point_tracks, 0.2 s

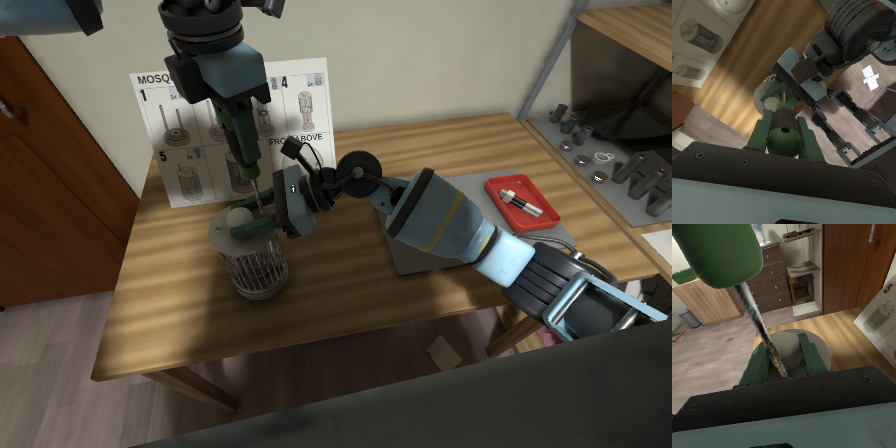R -158 -6 502, -94 33 14, -18 -77 61, 40. L -119 -102 388, 1 61 80, 65 60 -46, 32. Base. Head -12 52. Camera 1338, 0 -61 -79
0: (306.3, 194.5, 0.486)
1: (238.7, 233.7, 0.484)
2: (239.2, 205.8, 0.521)
10: (210.1, 40.0, 0.292)
11: (252.2, 152.7, 0.375)
12: (231.2, 132.9, 0.400)
base: (0.000, 0.000, 0.000)
head: (-0.209, 0.909)

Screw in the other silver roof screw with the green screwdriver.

0: (306.2, 194.7, 0.486)
1: (238.9, 224.5, 0.496)
2: (239.1, 214.6, 0.509)
10: (211.9, 40.1, 0.292)
11: (249.1, 144.4, 0.385)
12: (235.5, 140.5, 0.390)
